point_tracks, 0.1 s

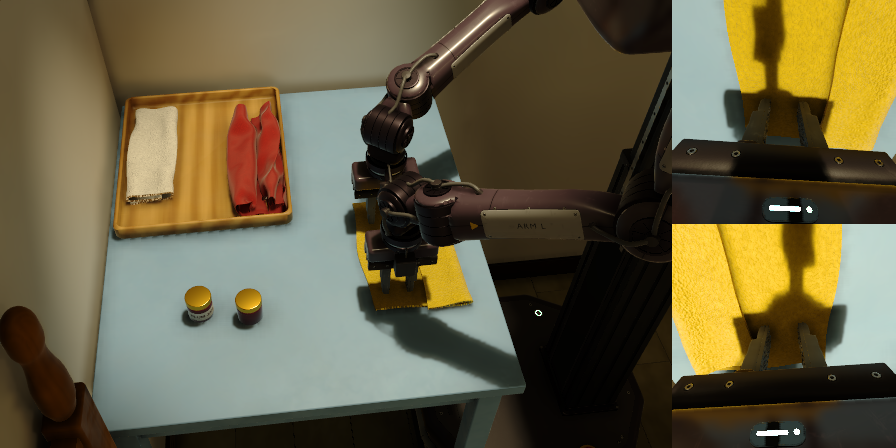R 85 -16 1374, 0 66 75, -99 9 -8, 30. L 104 101 1271, 0 66 75, 99 -9 8, 30. Base. Camera 1039, 0 -66 -75
0: (384.6, 167.0, 1.284)
1: (395.0, 212.9, 1.376)
2: (367.7, 215.4, 1.372)
10: (401.0, 236.9, 1.181)
11: (411.1, 281.7, 1.273)
12: (381.9, 284.6, 1.269)
base: (0.000, 0.000, 0.000)

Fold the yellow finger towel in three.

0: (390.1, 168.0, 1.286)
1: (400.3, 213.8, 1.378)
2: (373.2, 216.3, 1.374)
10: (407.0, 237.3, 1.184)
11: (416.7, 281.7, 1.276)
12: (387.7, 284.6, 1.272)
